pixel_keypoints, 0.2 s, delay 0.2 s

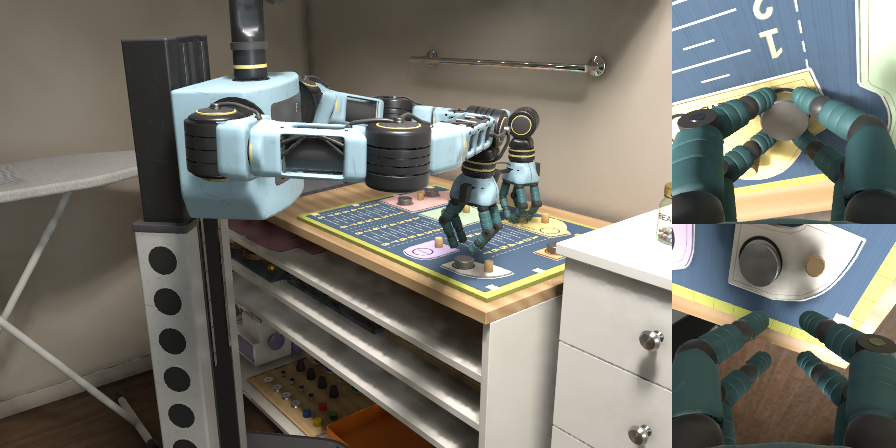R 248 33 1236, -6 93 37, 81 26 -53, 22, tips 19 -19 131, 19 19 131, -19 19 131, -19 -19 131. L 436 -21 1566, 3 95 30, -33 -28 90, 10, tips 20 13 130, 19 -13 130, -19 -14 129, -19 15 130. Base. Camera 506, -4 -95 -31

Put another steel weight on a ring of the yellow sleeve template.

R638434500619519501641529499t500500500i500500500m500500500r500499500 L683412500673482506686490494t499512501i500489501m500489501r500510501 B500500500
